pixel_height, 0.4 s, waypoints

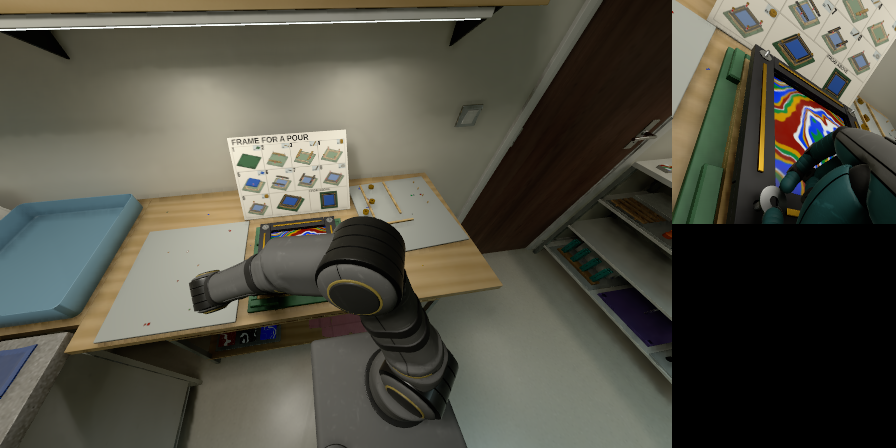R -207 577 284, -4 100 1, 37 0 93, 8, tips 14 24 91, 15 52 91, 5 37 54. Base. Head -9 49. Camera 652, 0 75 66, 100 0 0

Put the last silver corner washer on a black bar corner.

R261285063500500500492t500503498i500495499m500500501 B500499500 E500499
